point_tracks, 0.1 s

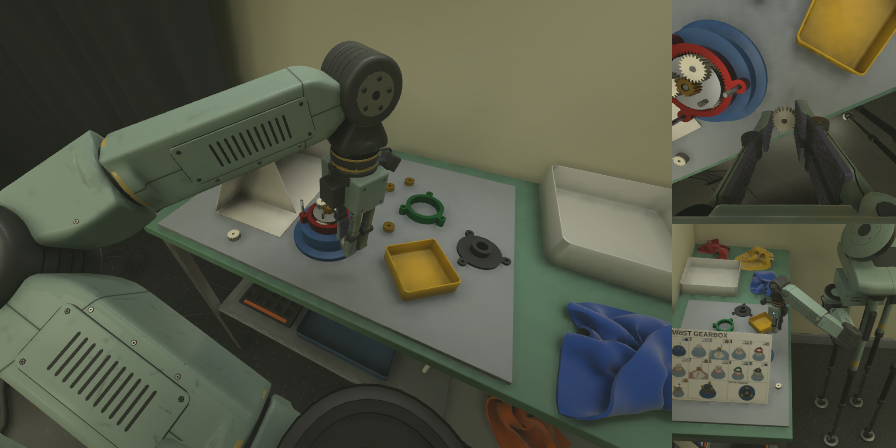R 23 23 456, -1 70 71, 60 57 -56, 23. Base. Head 18 45. Camera 458, 0 -71 -71
0: (351.9, 179.5, 0.371)
1: (340.4, 229.0, 0.468)
2: (356.2, 244.1, 0.444)
base: (0.000, 0.000, 0.000)
head: (0.315, 0.786)

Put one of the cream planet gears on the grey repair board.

0: (355.4, 212.5, 0.398)
1: (346.3, 254.6, 0.493)
2: (357.5, 267.2, 0.472)
head: (0.313, 0.786)
